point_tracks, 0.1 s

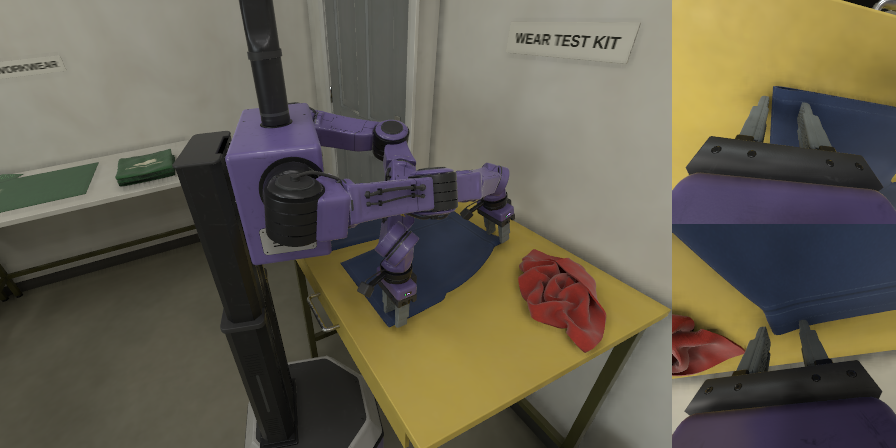R 493 29 1064, 35 72 60, -41 -46 79, 42. L 143 217 842, 8 84 54, -40 -47 79, 42. Base. Camera 1502, -8 -84 -53
0: (493.5, 203.0, 0.992)
1: (504.6, 237.7, 1.040)
2: (488.9, 227.9, 1.089)
10: (395.0, 275.0, 0.777)
11: (387.5, 304.5, 0.866)
12: (401.3, 321.7, 0.817)
base: (0.000, 0.000, 0.000)

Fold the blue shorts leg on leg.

10: (394.5, 276.2, 0.779)
11: (387.0, 305.5, 0.868)
12: (400.8, 322.7, 0.819)
